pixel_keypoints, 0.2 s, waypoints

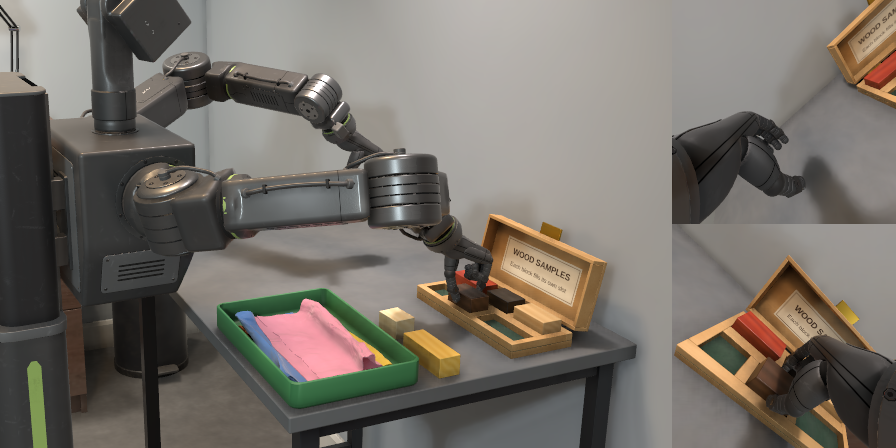R 220 114 1605, 7 95 32, 89 -20 41, 20, tips 12 17 104, 13 60 105, 5 38 53, -9 36 47, -18 35 43. L 58 -66 1821, -2 96 29, -90 11 -42, 47, tips 13 -10 104, 18 -69 105, 3 -69 105, -11 -69 102, -24 -71 92. Base. Camera 1412, 2 -96 -29

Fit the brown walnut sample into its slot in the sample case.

R628502500624605502636600498t501515497i501486497m500500500r500500500l500500500 L531353500513449499546444501t500500500i500500500m500500499r500500500l500500500 B500500500
